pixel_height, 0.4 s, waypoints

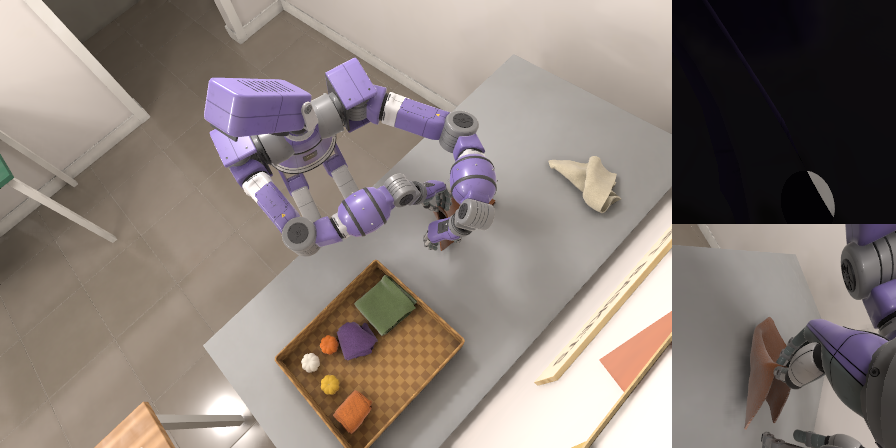R 90 1165 578, 29 91 -30, 60 7 80, 1, tips 20 43 122, 21 60 125, 4 58 124, -13 55 122. L 104 1178 477, 20 98 -4, 96 -21 -17, 46, tips 15 -16 124, 21 -77 125, 4 -77 125, -13 -78 122. Base. Camera 1311, -17 89 42, 98 19 0

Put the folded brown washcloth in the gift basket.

R437207146500500500499t498513495i499488496m500497498r500500500 L442237115500508496499t500500500i500501500m500501500 B500500500
